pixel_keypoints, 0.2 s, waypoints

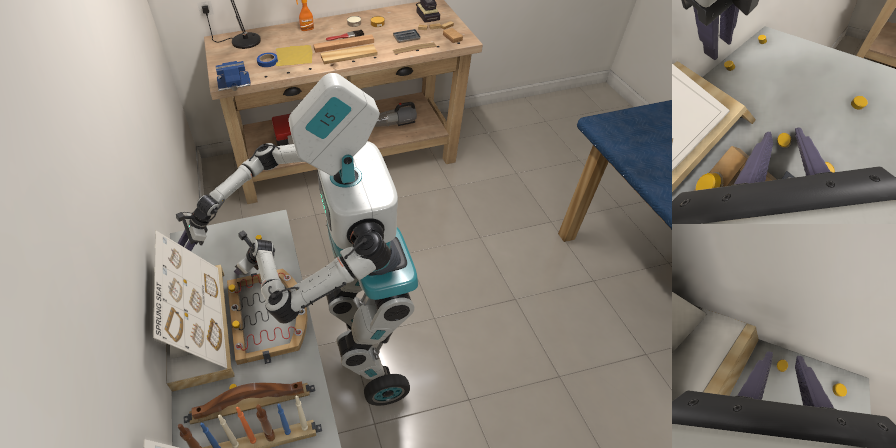R -603 123 1974, -53 74 42, -43 -65 63, 42. L -363 168 1982, -43 32 85, 57 -63 53, 42. Base. Camera 1568, -6 -68 -74

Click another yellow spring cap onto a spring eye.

R356512500 L415551500408559496403567504 B500500500
